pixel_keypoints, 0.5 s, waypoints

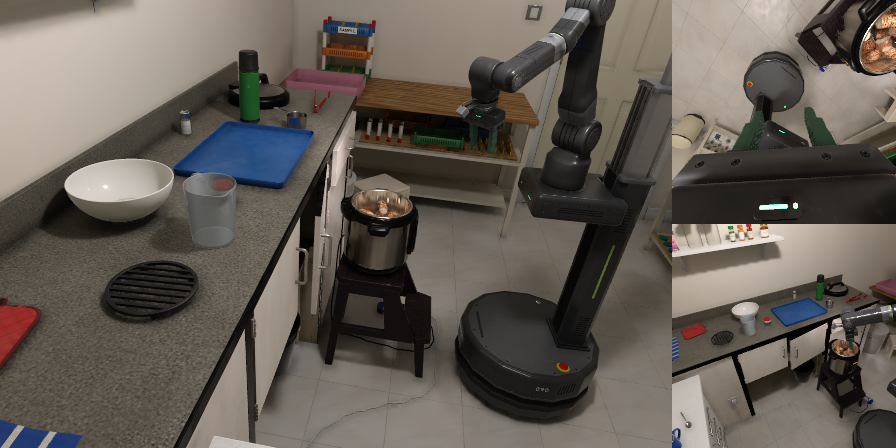R 431 -230 1471, 13 77 63, -62 -43 66, 52. Base. Camera 1640, 6 -86 -50

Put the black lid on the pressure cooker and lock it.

R646327500654388500635376500 B465372500
